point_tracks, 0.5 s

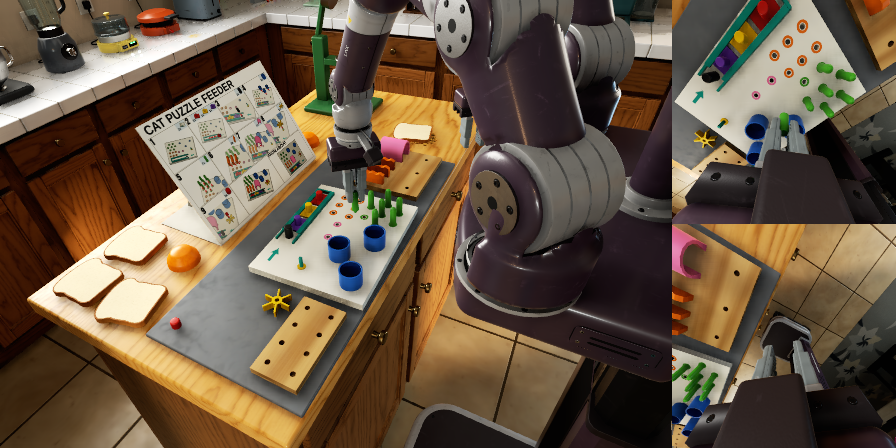R 321 -198 1014, 7 77 63, 98 -16 10, 27. L 38 -62 874, 5 78 63, 98 -16 12, 13. Base. Camera 640, -6 -77 -63
0: (478.7, 89.6, 0.939)
1: (461.9, 140.4, 1.012)
2: (480.9, 137.5, 1.017)
10: (352.2, 139.4, 0.798)
11: (361.8, 191.3, 0.876)
12: (346.0, 193.8, 0.872)
base: (0.000, 0.000, 0.000)

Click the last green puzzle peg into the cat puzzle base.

0: (478.7, 89.7, 0.939)
1: (461.9, 140.5, 1.012)
2: (480.9, 137.6, 1.017)
10: (361.7, 136.3, 0.857)
11: (367.1, 185.3, 0.934)
12: (358.1, 186.8, 0.932)
